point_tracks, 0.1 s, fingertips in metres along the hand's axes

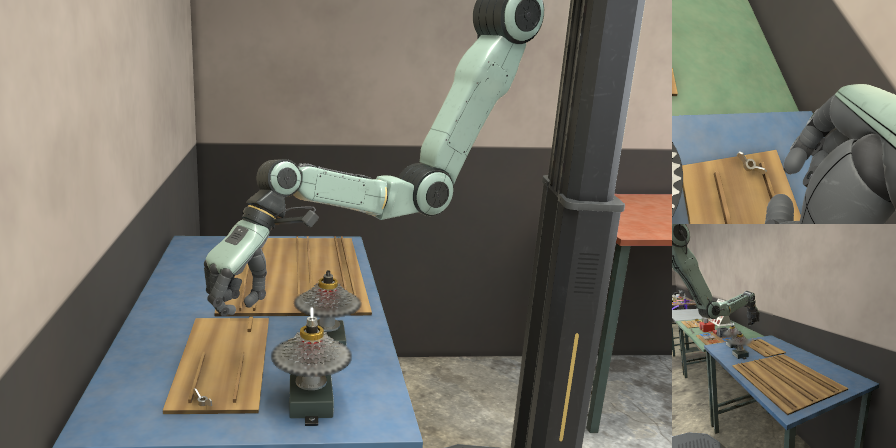R -181 162 1190, -1 95 31, -68 22 -70, 12, tips 22 34 129, 23 78 131, 8 52 89, -13 48 80. Base. Camera 678, 2 -95 -30
0: (236.0, 249.4, 1.153)
1: (244.9, 306.9, 1.201)
2: (231.6, 312.3, 1.179)
3 thumb: (0.022, 0.034, 0.129)
4 index: (0.023, 0.078, 0.131)
5 middle: (0.008, 0.052, 0.089)
6 ring: (-0.013, 0.048, 0.080)
base: (0.000, 0.000, 0.000)

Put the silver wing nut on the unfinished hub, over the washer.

0: (220.3, 263.5, 1.131)
1: (228.9, 321.6, 1.180)
2: (215.8, 327.6, 1.156)
4 index: (0.023, 0.079, 0.130)
5 middle: (0.008, 0.052, 0.090)
